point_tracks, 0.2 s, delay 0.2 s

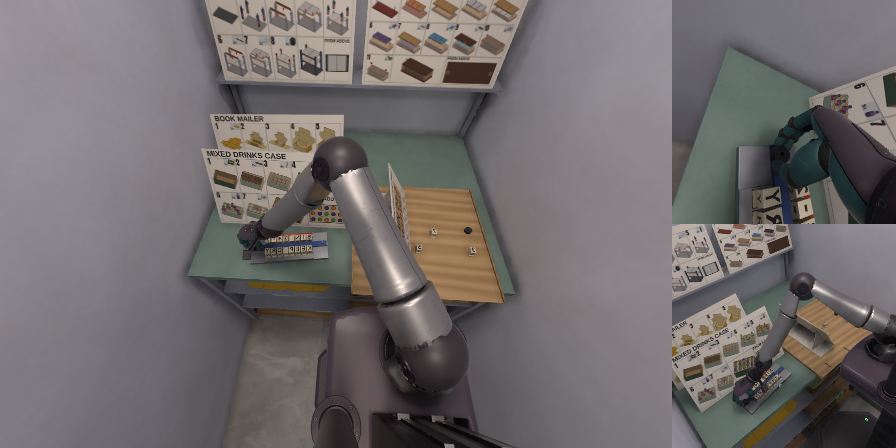R -302 83 895, -4 54 84, -91 -37 20, 19, tips 14 30 124, 24 62 125, 7 65 125, -10 40 59, -21 40 53. Base. Head 3 57. Camera 843, 0 -54 -84
0: (243.9, 228.7, 0.794)
1: (257.4, 247.6, 0.891)
2: (248.6, 243.5, 0.899)
3: (0.014, 0.030, 0.124)
4: (0.024, 0.062, 0.125)
5: (0.007, 0.065, 0.125)
6: (-0.010, 0.040, 0.059)
7: (-0.021, 0.040, 0.053)
base: (0.000, 0.000, 0.000)
head: (0.048, 1.001)

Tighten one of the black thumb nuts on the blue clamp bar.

0: (243.2, 229.4, 0.792)
1: (254.3, 248.2, 0.890)
2: (252.1, 242.9, 0.900)
3: (0.018, 0.054, 0.115)
4: (0.022, 0.050, 0.121)
5: (0.006, 0.051, 0.119)
6: (-0.010, 0.042, 0.056)
7: (-0.021, 0.042, 0.051)
